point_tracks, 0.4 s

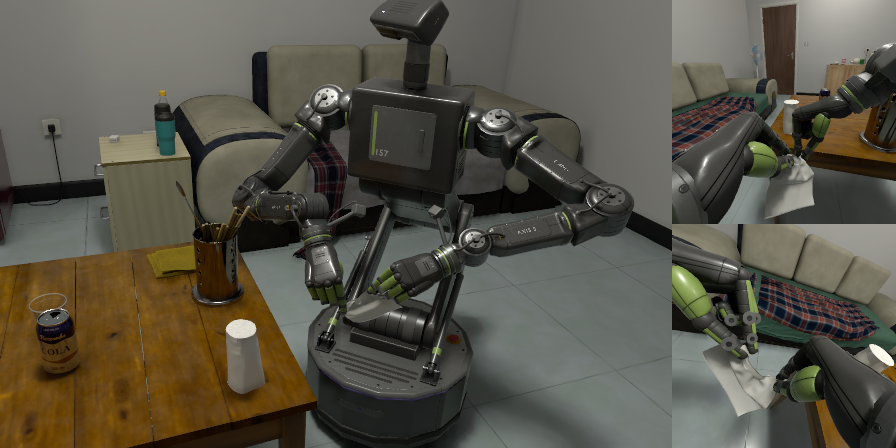R 13 175 1192, 26 90 34, 3 35 -94, 0, tips 14 38 126, 17 50 125, 7 44 64, -10 41 57, -21 41 52. L 81 136 1178, -72 52 46, 55 1 84, 0, tips 14 -40 125, 16 -52 126, 7 -45 64, -11 -42 57, -22 -41 52. Camera 1323, 5 -90 -43
0: (325.9, 255.9, 1.151)
1: (341.1, 304.0, 1.201)
2: (341.4, 308.6, 1.182)
3: (0.014, 0.038, 0.126)
4: (0.017, 0.050, 0.125)
5: (0.007, 0.044, 0.064)
6: (-0.010, 0.041, 0.057)
7: (-0.021, 0.041, 0.052)
10: (419.2, 260.0, 1.123)
11: (376.2, 288.0, 1.187)
12: (371.4, 288.8, 1.170)
13: (0.014, -0.040, 0.125)
14: (0.016, -0.052, 0.126)
15: (0.007, -0.045, 0.064)
16: (-0.011, -0.042, 0.057)
17: (-0.022, -0.041, 0.052)

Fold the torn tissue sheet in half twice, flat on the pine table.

0: (325.9, 254.0, 1.152)
1: (339.5, 303.0, 1.201)
2: (339.6, 307.5, 1.182)
3: (0.016, 0.053, 0.121)
4: (0.019, 0.039, 0.122)
5: (0.007, 0.045, 0.063)
6: (-0.010, 0.043, 0.056)
7: (-0.021, 0.041, 0.051)
10: (418.8, 261.0, 1.122)
11: (375.2, 288.1, 1.186)
12: (370.4, 288.9, 1.169)
13: (0.015, -0.051, 0.122)
14: (0.018, -0.044, 0.123)
15: (0.007, -0.045, 0.065)
16: (-0.010, -0.042, 0.057)
17: (-0.021, -0.041, 0.053)
